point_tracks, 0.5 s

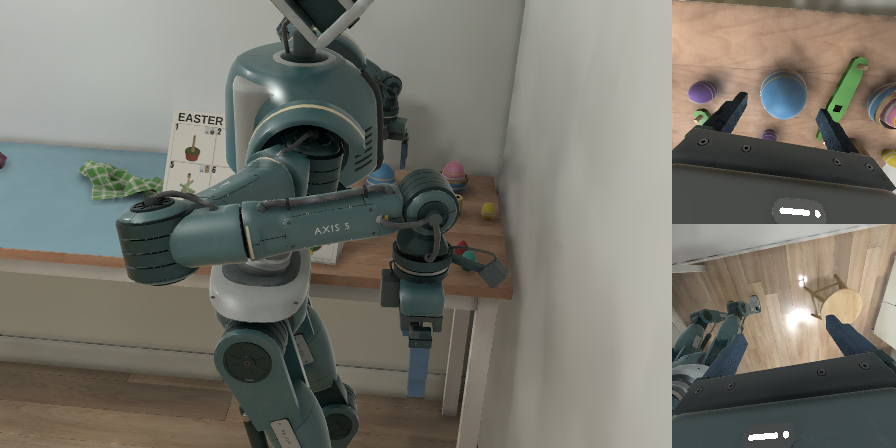R 95 161 988, -3 89 46, -3 46 -89, 110. L 122 -164 2115, -2 88 47, 96 15 -23, 96. Base. Camera 1708, 3 -88 -47
0: (419.9, 269.9, 0.933)
1: (409.4, 323.8, 1.046)
2: (415.4, 388.0, 0.931)
10: (384.0, 117.4, 2.059)
11: (403.4, 163.4, 2.102)
12: (360.1, 157.7, 2.128)
base: (0.000, 0.000, 0.000)

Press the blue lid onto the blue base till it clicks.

0: (419.9, 269.8, 0.933)
1: (409.4, 323.7, 1.046)
2: (415.4, 387.9, 0.931)
10: (383.2, 133.8, 2.079)
11: (402.5, 179.2, 2.121)
12: (359.7, 173.3, 2.148)
